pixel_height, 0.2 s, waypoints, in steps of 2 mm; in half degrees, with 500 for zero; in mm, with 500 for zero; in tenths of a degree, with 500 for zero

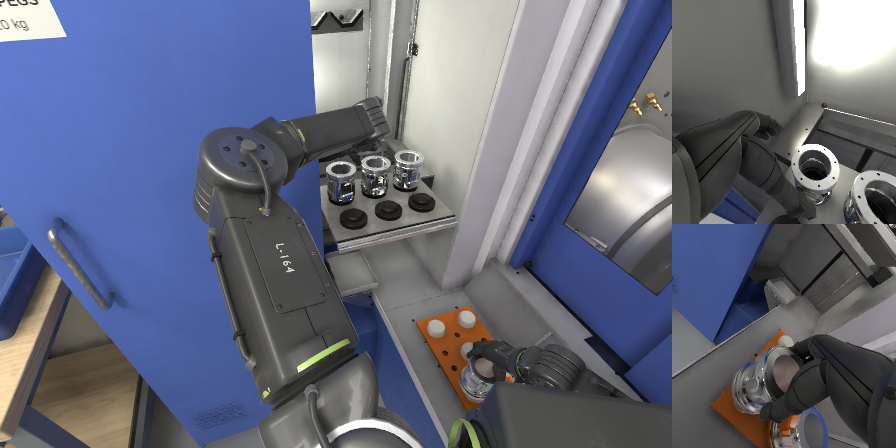R 326 751 365, 1 100 0, -38 0 93, 67, tips 12 3 105, 19 86 105, 3 79 106, -10 79 102, -23 80 89. L -7 387 693, 17 85 50, 95 0 -32, 81, tips 13 15 101, 17 -94 102, 3 -95 103, -10 -95 99, -24 -93 83. Base. Camera 1478, -1 64 76, 100 2 0

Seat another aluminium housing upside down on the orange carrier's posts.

R484371364500501501486t503542494i499473503m501482497l500500500 L335159545500500500500t500500500i500500500r500500500l501501501 B500499500
